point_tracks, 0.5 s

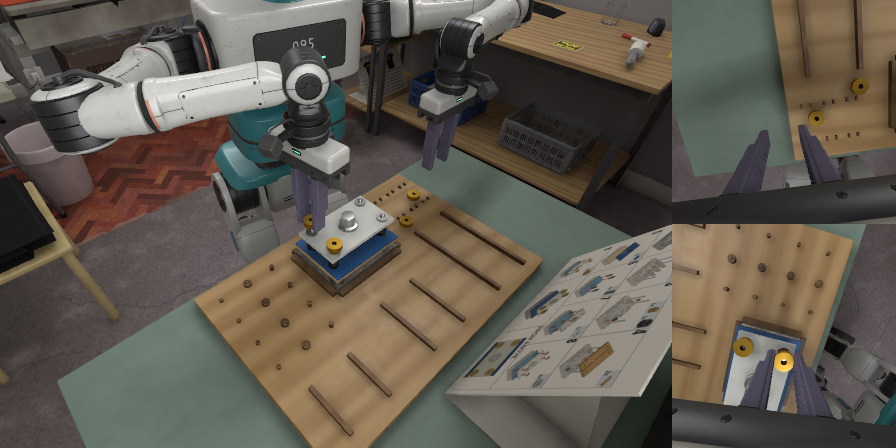R -44 -9 713, -1 72 69, -76 -45 46, 26. L 222 -145 902, -1 72 69, -74 46 -50, 42. Base. Camera 619, 1 -72 -69
0: (307.6, 161.6, 0.631)
1: (319.5, 223.8, 0.703)
2: (300.7, 212.2, 0.724)
10: (445.0, 108.7, 0.819)
11: (425.5, 163.4, 0.887)
12: (442.6, 152.9, 0.918)
base: (0.000, 0.000, 0.000)

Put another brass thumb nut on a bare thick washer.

0: (307.7, 165.9, 0.636)
1: (317.2, 227.9, 0.707)
2: (303.1, 214.9, 0.731)
10: (444.9, 108.6, 0.820)
11: (425.4, 163.3, 0.887)
12: (442.5, 152.7, 0.918)
